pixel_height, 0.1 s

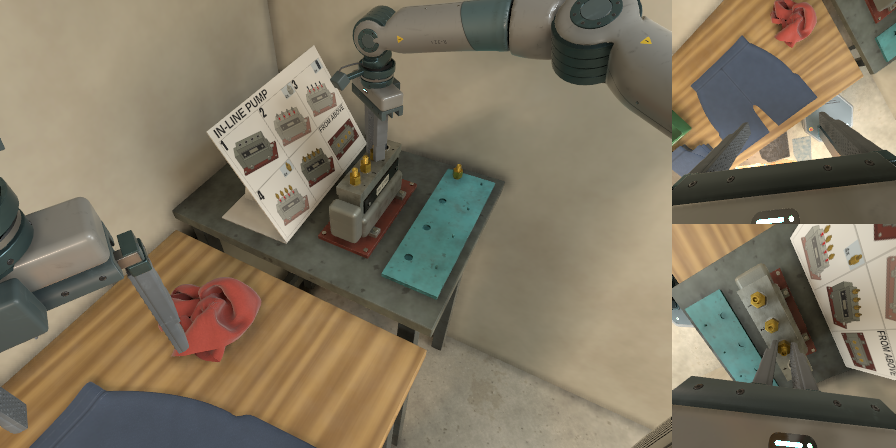R 58 585 775, 0 100 0, -42 0 91, 22. L -227 358 170, 0 100 0, 87 0 50, 128. Base. Camera 752, -4 72 69, 100 5 0

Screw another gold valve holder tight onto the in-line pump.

R374150168501502501511 L099372394 B500500500
